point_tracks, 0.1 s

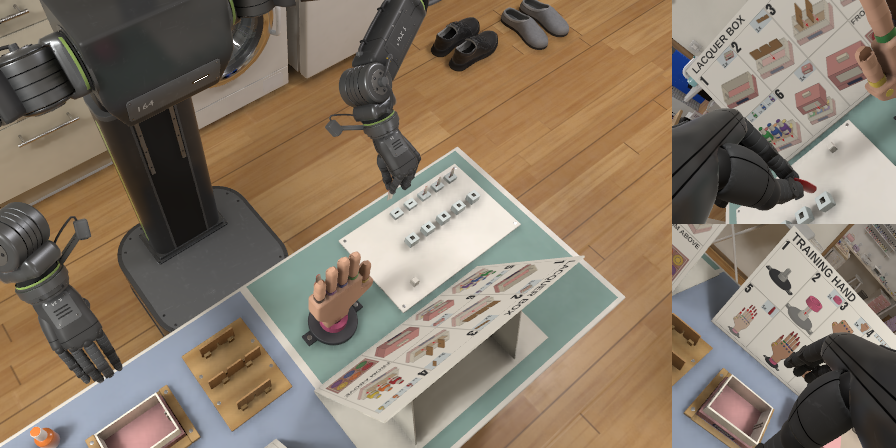R -343 168 865, -4 53 85, 62 68 -39, 81, tips 13 -10 103, 18 89 104, 3 90 105, -11 90 102, -24 88 86. L 104 -67 1112, 1 57 82, -64 -63 44, 0, tips 12 -32 105, 14 -42 105, 5 -37 57, -8 -34 51, -18 -34 46. Base. Camera 1880, 4 -53 -85
0: (69.0, 305.5, 0.763)
1: (80.7, 314.3, 0.884)
2: (113.4, 367.0, 0.845)
3: (0.013, -0.010, 0.103)
4: (0.018, 0.089, 0.104)
5: (0.003, 0.090, 0.105)
6: (-0.011, 0.090, 0.102)
7: (-0.024, 0.088, 0.086)
10: (396.0, 142.9, 1.013)
11: (387.4, 183.7, 1.116)
12: (394.8, 190.2, 1.108)
13: (0.012, -0.032, 0.105)
14: (0.014, -0.042, 0.105)
15: (0.005, -0.037, 0.057)
16: (-0.008, -0.034, 0.051)
17: (-0.018, -0.034, 0.046)
base: (0.000, 0.000, 0.000)

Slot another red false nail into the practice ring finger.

0: (68.8, 305.6, 0.763)
1: (80.6, 314.2, 0.884)
2: (113.3, 366.9, 0.845)
10: (379.2, 143.7, 0.960)
11: (372.9, 188.2, 1.061)
12: (380.8, 194.9, 1.052)
13: (0.013, -0.041, 0.103)
14: (0.015, -0.038, 0.104)
15: (0.005, -0.037, 0.058)
16: (-0.009, -0.034, 0.052)
